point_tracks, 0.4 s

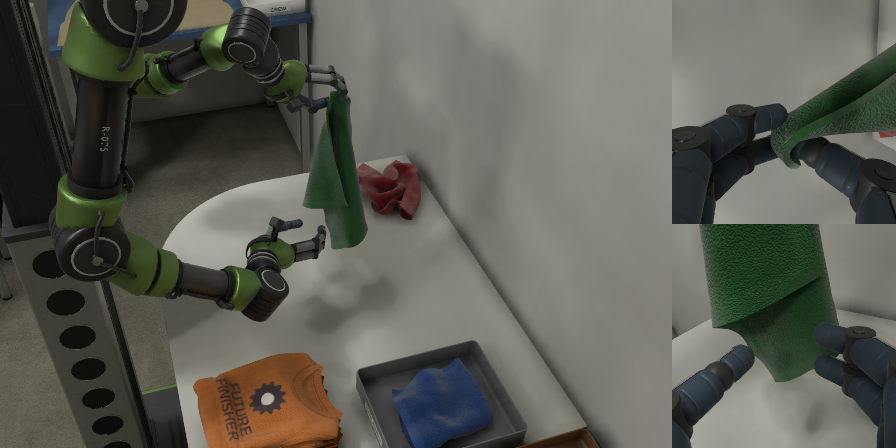R -58 12 1492, 58 -38 72, 81 39 -45, 39, tips 0 -28 146, 12 27 147, -12 27 147. L 6 -248 1414, 86 15 48, -47 60 65, 0, tips 0 4 141, 12 -7 144, -12 -6 144. Base. Camera 1152, 0 -76 -65
0: (268.4, 253.3, 1.406)
1: (295.3, 223.5, 1.505)
2: (318.0, 234.7, 1.479)
3: (0.000, -0.028, 0.146)
4: (0.012, 0.027, 0.147)
5: (-0.012, 0.027, 0.147)
10: (282.6, 79.9, 1.357)
11: (335.9, 98.6, 1.421)
12: (340.8, 91.2, 1.408)
13: (0.000, 0.004, 0.141)
14: (0.012, -0.007, 0.144)
15: (-0.012, -0.006, 0.144)
base: (0.000, 0.000, 0.000)

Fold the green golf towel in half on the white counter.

0: (268.4, 253.1, 1.406)
1: (295.2, 223.3, 1.505)
2: (317.9, 234.6, 1.479)
3: (0.000, -0.029, 0.146)
4: (0.012, 0.028, 0.147)
10: (282.6, 79.8, 1.357)
11: (335.9, 98.6, 1.421)
12: (340.8, 91.1, 1.408)
13: (0.000, -0.015, 0.129)
14: (0.012, 0.010, 0.135)
15: (-0.012, 0.011, 0.135)
